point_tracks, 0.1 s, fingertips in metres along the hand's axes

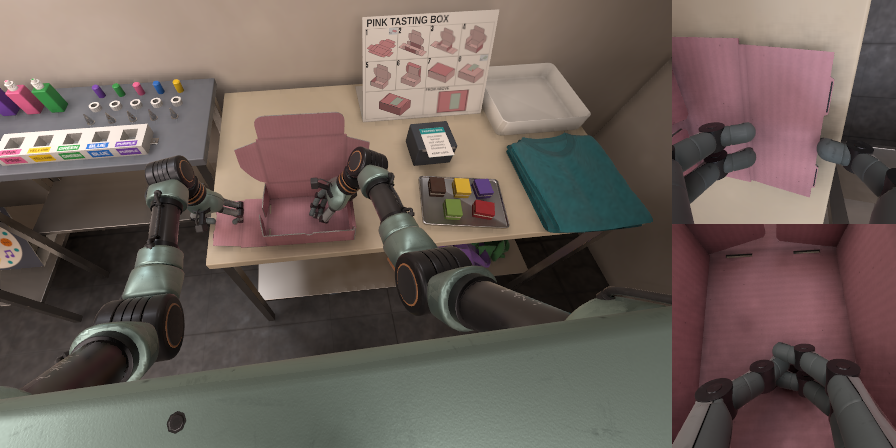R -55 -30 856, -54 44 72, -7 -87 48, 0, tips 0 -4 143, 12 -2 144, -12 -3 138. L -302 -9 840, 16 39 91, -98 14 11, 49, tips 0 35 130, 12 -30 131, -12 -30 130. Base. Camera 747, 0 -49 -87
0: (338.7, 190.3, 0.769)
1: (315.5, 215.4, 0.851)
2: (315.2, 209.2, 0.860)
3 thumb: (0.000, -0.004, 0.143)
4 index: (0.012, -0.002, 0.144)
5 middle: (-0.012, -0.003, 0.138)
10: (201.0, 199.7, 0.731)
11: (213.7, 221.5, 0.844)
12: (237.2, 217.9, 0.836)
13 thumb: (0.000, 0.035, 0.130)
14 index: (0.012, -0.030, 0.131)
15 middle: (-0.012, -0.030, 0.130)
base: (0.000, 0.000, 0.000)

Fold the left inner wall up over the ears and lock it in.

0: (340.0, 196.8, 0.784)
1: (317.3, 221.4, 0.865)
2: (317.0, 215.3, 0.875)
3 thumb: (0.000, 0.018, 0.129)
4 index: (0.012, -0.018, 0.134)
5 middle: (-0.012, -0.012, 0.136)
10: (203.3, 194.6, 0.718)
11: (218.8, 217.2, 0.830)
12: (237.3, 214.3, 0.824)
13 thumb: (0.000, 0.027, 0.128)
14 index: (0.012, -0.031, 0.131)
